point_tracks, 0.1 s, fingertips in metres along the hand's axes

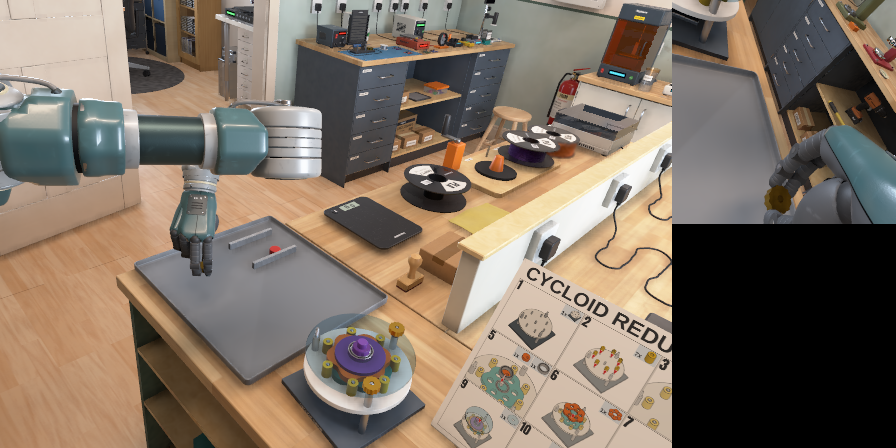R -249 76 946, -12 85 51, 7 52 -85, 17, tips 15 30 124, 24 63 126, 6 63 125, -10 40 58, -21 41 52. Base. Camera 659, 12 -85 -51
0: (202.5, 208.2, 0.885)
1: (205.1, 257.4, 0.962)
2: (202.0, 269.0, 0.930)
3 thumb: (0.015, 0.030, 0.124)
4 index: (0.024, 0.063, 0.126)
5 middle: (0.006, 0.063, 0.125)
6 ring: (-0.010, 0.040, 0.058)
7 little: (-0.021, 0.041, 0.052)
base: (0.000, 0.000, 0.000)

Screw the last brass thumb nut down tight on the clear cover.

0: (222.2, 212.9, 0.850)
1: (221.7, 266.3, 0.920)
2: (223.1, 273.6, 0.901)
3 thumb: (0.017, 0.051, 0.117)
4 index: (0.022, 0.052, 0.122)
5 middle: (0.005, 0.053, 0.121)
6 ring: (-0.010, 0.041, 0.057)
7 little: (-0.021, 0.041, 0.051)
